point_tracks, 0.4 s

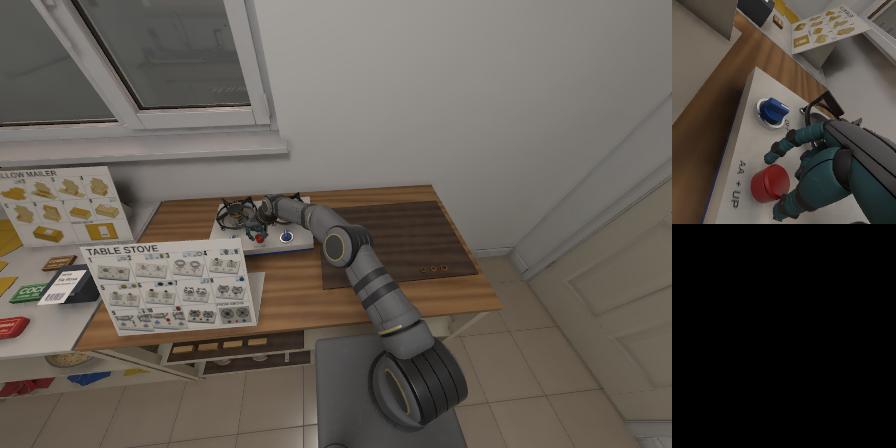R -291 47 845, 0 66 75, -94 -25 22, 11, tips -5 22 105, 28 55 105, 6 37 59. Base. Head -6 49. Camera 754, 0 -66 -75
0: (248.5, 213.5, 0.754)
1: (261.3, 236.7, 0.841)
2: (254.1, 234.5, 0.848)
3: (-0.005, 0.022, 0.105)
4: (0.028, 0.055, 0.105)
5: (0.006, 0.037, 0.059)
base: (0.000, 0.000, 0.000)
head: (-0.099, 0.851)

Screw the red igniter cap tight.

0: (248.5, 213.6, 0.755)
1: (260.0, 236.3, 0.843)
2: (255.5, 234.9, 0.847)
3: (0.008, 0.033, 0.104)
4: (0.021, 0.042, 0.102)
